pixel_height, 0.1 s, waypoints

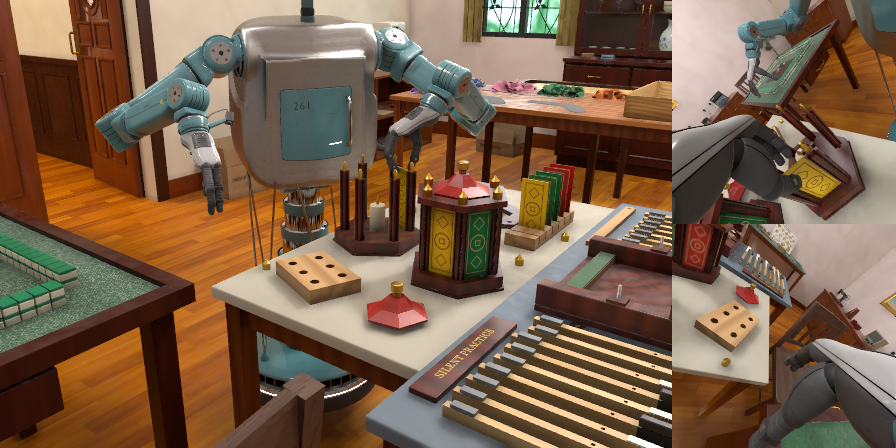R -261 394 1236, 0 100 0, 35 0 -94, 96, tips 15 -12 123, 21 106 124, 4 106 125. L 149 369 1395, -4 100 -4, 90 5 43, 26, tips 15 -26 124, 21 -68 126, 4 -67 125. Base. Camera 544, 0 34 94, 100 1 0

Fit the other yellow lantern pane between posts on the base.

R210198150500500500500 L410150209502500501499t500501500i500500500m500500500 B500500500
